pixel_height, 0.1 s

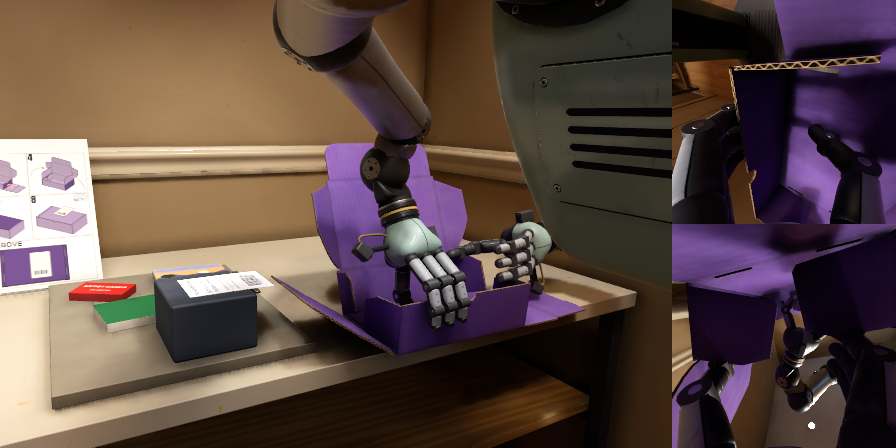R 247 231 857, -88 14 -45, 44 -13 -89, 104, tips 0 -62 145, 23 58 147, 0 60 147, -23 60 147. L 144 284 715, 29 88 -37, -39 46 79, 58, tips 0 38 144, 23 -37 146, 0 -38 146, -23 -38 146. Base. Camera 321, 0 20 98, 100 -2 0

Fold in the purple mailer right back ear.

R478263080500501501501t500500500i500502500m500500500r500500500 L430322031498500500519t500518501i500500500m500500500r500500500 B500500500
